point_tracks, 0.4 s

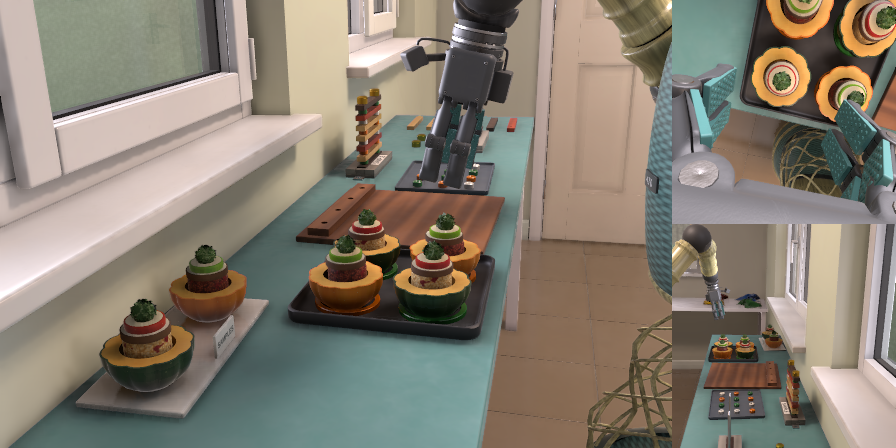R 142 -73 898, -17 91 37, 31 -31 90, 89. Camera 431, -4 -95 -32
0: (469.8, 70.9, 0.853)
1: (439.9, 175.7, 0.849)
2: (454.2, 155.4, 0.947)

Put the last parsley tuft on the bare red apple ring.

0: (485.2, 69.4, 0.848)
1: (454.0, 177.4, 0.833)
2: (469.5, 152.7, 0.952)
